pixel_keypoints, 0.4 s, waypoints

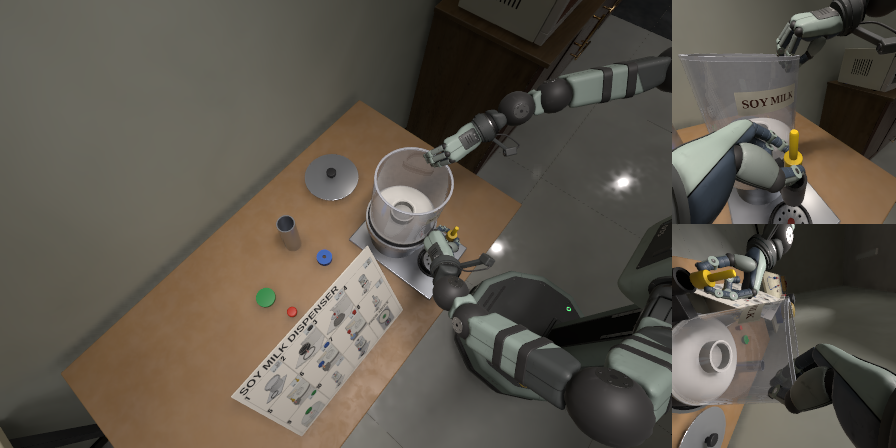R 235 -150 834, -53 20 83, -65 53 -54, 0, tips 12 31 104, 17 40 104, 3 44 105, -10 48 102. L 283 31 854, 61 -17 78, 62 72 -33, 9, tips 15 -25 104, 16 -55 105, 5 -38 52, -8 -36 47. Base. Camera 1030, -3 -41 -91

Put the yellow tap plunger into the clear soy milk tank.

R638377501598403503593410498t507538475i499481488m502488493r501490496 L595535508616524511610516507t502480493i501520492m500500500r500500500 B500499500
